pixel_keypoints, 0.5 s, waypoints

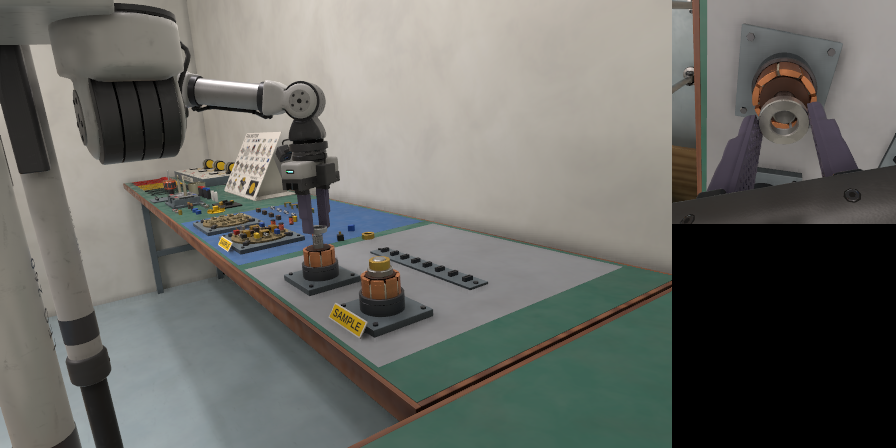R -37 0 853, 8 97 23, 59 -23 77, 38. Base. Camera 305, -8 -97 -23

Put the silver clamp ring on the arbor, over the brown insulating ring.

R473408502472507507488498498 B500500500
